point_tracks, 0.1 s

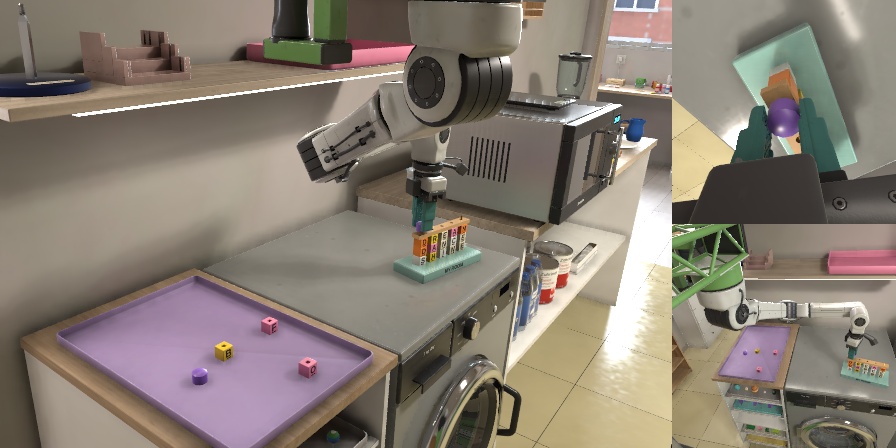R 206 -1 1416, -3 93 36, -46 -33 83, 25. Base. Camera 624, 3 -93 -35
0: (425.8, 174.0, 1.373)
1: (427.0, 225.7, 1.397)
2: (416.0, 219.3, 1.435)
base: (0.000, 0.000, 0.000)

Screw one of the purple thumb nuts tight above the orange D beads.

0: (425.6, 175.7, 1.373)
1: (425.6, 226.7, 1.402)
2: (416.8, 221.5, 1.432)
